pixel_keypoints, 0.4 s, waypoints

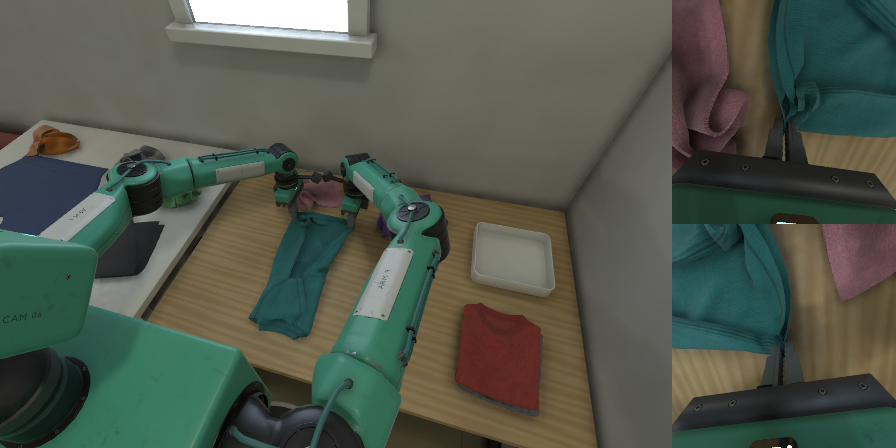R 49 -8 1099, -4 70 72, 29 -68 68, 5. L -132 -33 1129, 9 72 69, -29 68 -67, 5. Base. Camera 871, -5 -64 -77

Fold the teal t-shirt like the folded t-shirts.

R520450503515500500518489506 L451437506456486503460475508
